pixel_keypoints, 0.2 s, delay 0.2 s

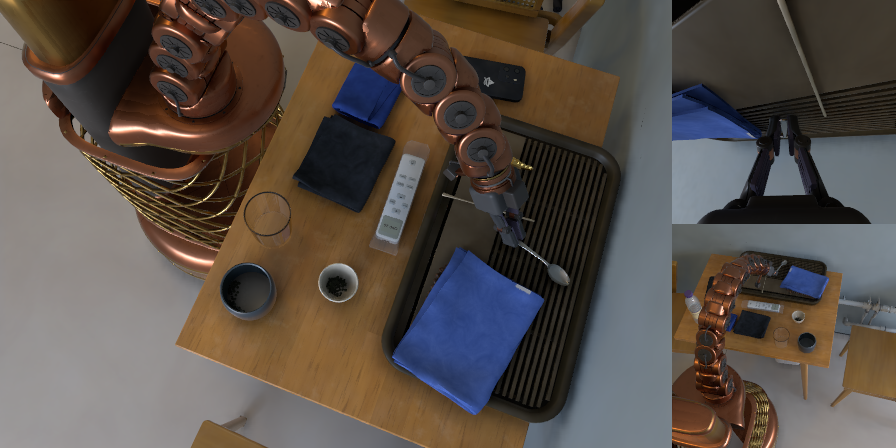R 304 18 990, 42 68 60, 67 -68 29, 8. Camera 999, -1 -33 -94

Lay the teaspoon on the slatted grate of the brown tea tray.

R656441504671521505677510503
